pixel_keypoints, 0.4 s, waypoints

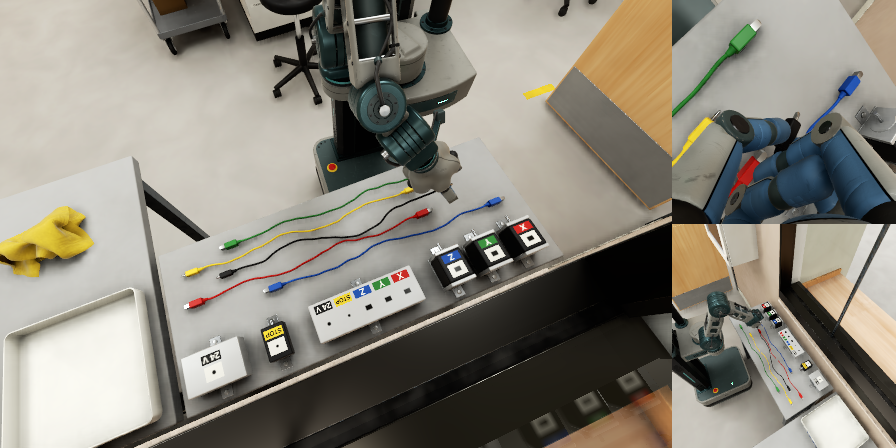R 245 -94 715, 52 18 84, 39 83 -41, 7, tips 0 -6 156, -17 0 122, 0 20 159, 22 0 94. Base. Camera 717, -4 -38 -92

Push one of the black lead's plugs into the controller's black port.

R604401387590451410596461412t500516490i492500486m500475487r501500504 B500500500
